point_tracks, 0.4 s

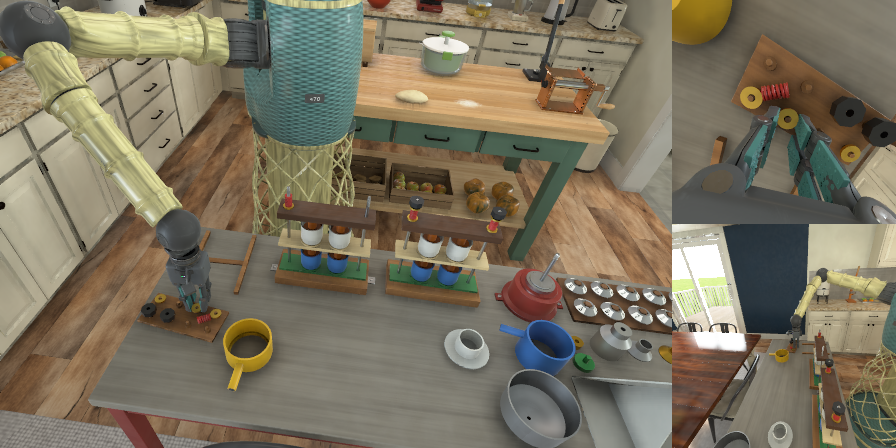R -340 185 965, -6 75 66, -100 -5 -3, 23. Camera 1674, 7 -75 -66
0: (187.7, 265.2, 0.886)
1: (205.7, 298.6, 0.966)
2: (187.9, 297.8, 0.965)

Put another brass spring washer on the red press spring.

0: (192.7, 234.2, 0.854)
1: (209.2, 271.3, 0.934)
2: (194.0, 270.6, 0.933)
